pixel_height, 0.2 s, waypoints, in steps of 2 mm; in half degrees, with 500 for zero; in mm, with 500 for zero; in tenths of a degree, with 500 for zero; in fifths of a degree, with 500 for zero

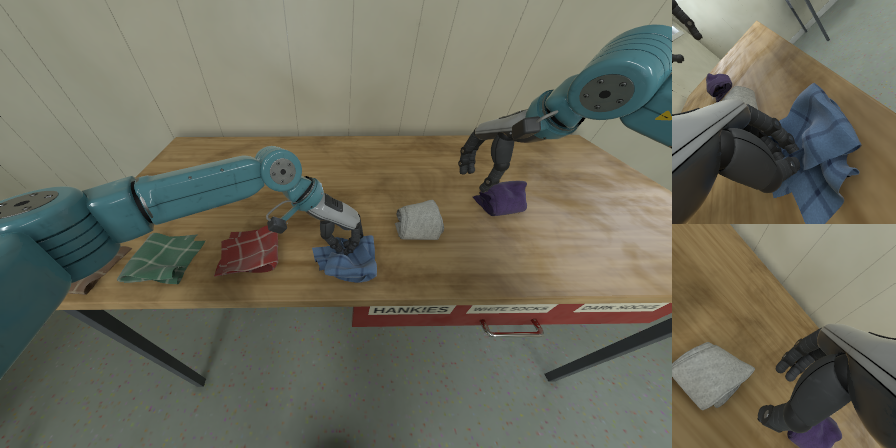R 270 264 395, 0 100 0, -18 -1 98, 44, tips 15 17 124, 21 76 125, 4 77 125. L 10 410 340, 1 100 0, -100 1 -7, 0, tips 19 -44 121, 26 -58 124, 5 -59 124. Base. Head 0 45. Camera 1227, 0 71 71, 100 0 0

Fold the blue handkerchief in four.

R475175482500500500501t500500500i500500500m500500500 L339246408500500500500t501474486i494519492m500511496 B500500500
